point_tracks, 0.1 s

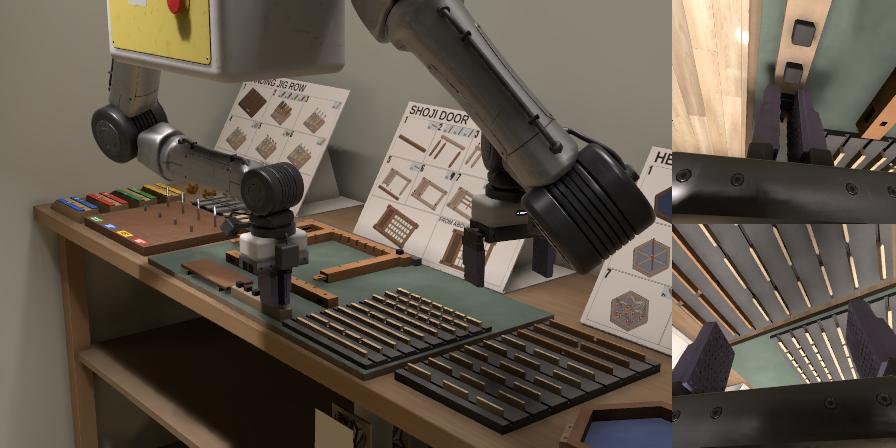R 232 62 1362, 1 96 27, -93 10 -35, 94. L -96 113 1589, 1 96 27, 81 -16 57, 10. Base. Camera 581, -1 -96 -27
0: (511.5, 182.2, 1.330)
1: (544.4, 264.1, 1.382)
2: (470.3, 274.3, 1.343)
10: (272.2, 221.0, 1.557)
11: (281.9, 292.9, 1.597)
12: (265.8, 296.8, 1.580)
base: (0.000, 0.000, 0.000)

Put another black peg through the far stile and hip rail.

10: (272.0, 218.5, 1.556)
11: (279.2, 291.1, 1.593)
12: (268.5, 293.7, 1.582)
